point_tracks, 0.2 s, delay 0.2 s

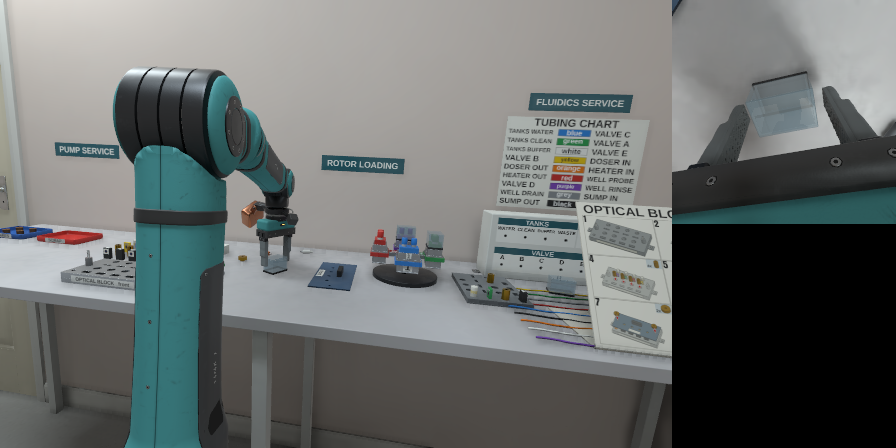R -177 104 976, -6 98 17, -60 10 -79, 75. Base. Camera 312, 5 -98 -17
0: (275.8, 218.0, 0.956)
1: (286.2, 255.4, 1.014)
2: (262.2, 261.3, 0.939)
base: (0.000, 0.000, 0.000)

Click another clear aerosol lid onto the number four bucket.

0: (275.8, 217.0, 0.956)
1: (283.0, 255.3, 1.003)
2: (265.9, 259.5, 0.949)
